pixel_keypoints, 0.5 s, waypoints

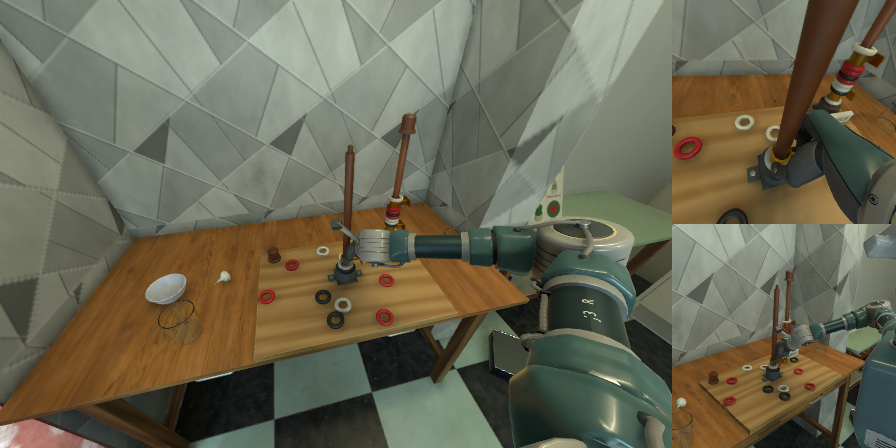R 34 107 710, -41 63 66, 37 -54 75, 17, tips 15 24 124, 15 68 125, 7 45 63, -10 41 57, -22 41 52. Base. Head -25 35. Camera 609, 0 -81 -58

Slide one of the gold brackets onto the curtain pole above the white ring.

R529515502509553508511545493t501503500i501496499m500500500r500500500l500500500 B500500500
